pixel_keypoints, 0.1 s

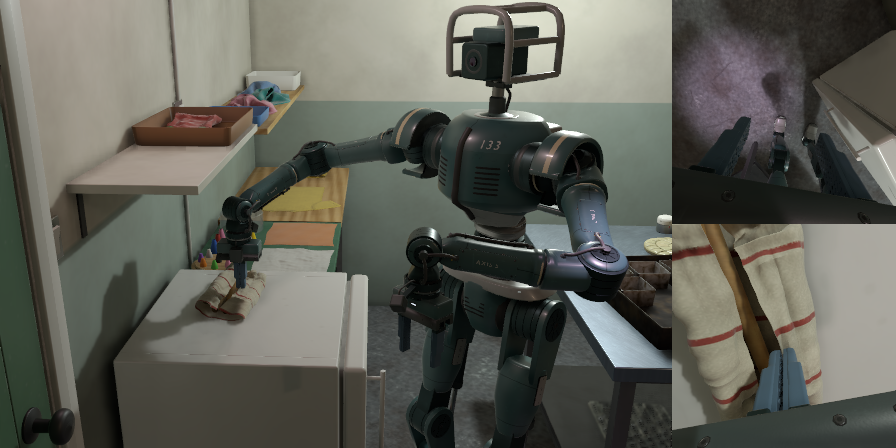R -255 159 1770, 0 95 32, 100 3 -9, 2. L 157 239 1227, 0 95 32, -65 -24 72, 67. Base. Camera 773, 0 -95 -32

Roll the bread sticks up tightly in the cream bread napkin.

R406518498406580497411581498 B500500500
